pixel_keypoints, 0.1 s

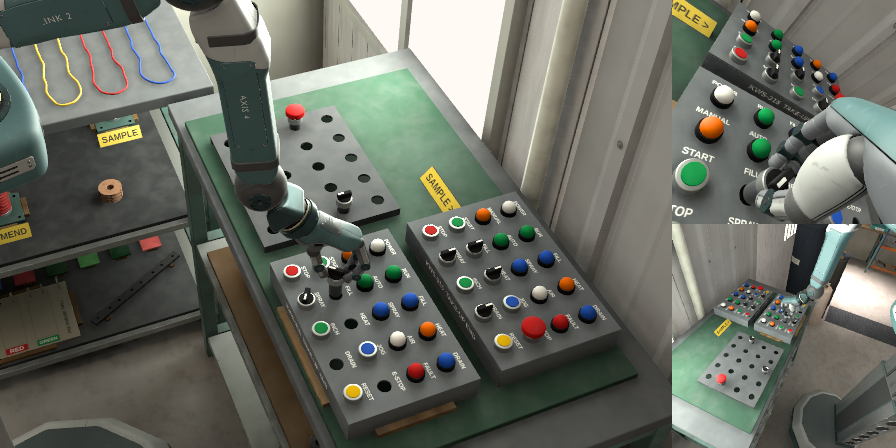R 1 75 1535, -2 69 72, 100 -1 4, 22, tips 15 27 124, 21 63 126, 4 64 126. Camera 1276, 2 -69 -72

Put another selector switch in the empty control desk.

R501492501492569501509570500t501511498i499493498m500496499
